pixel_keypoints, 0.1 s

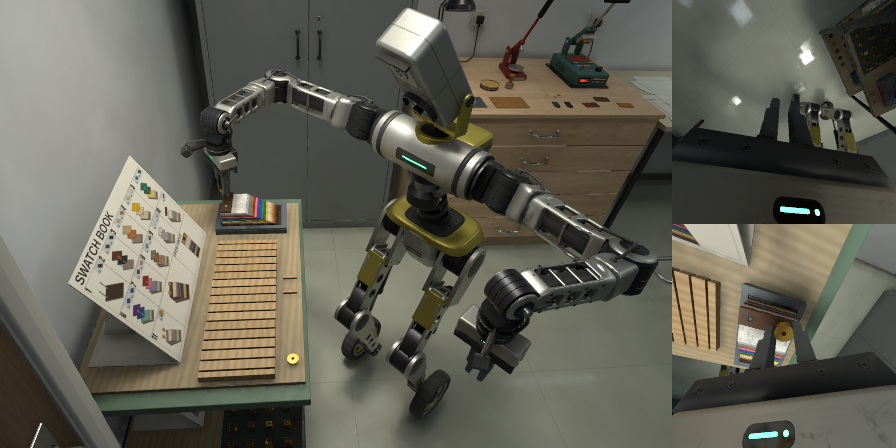R -319 -106 1318, -6 76 65, -58 -56 60, 25. L 257 265 844, -5 76 65, -71 -48 51, 14. Base. Camera 915, 5 -76 -65

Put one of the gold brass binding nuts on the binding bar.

R385389504393447506387438501 L657655500
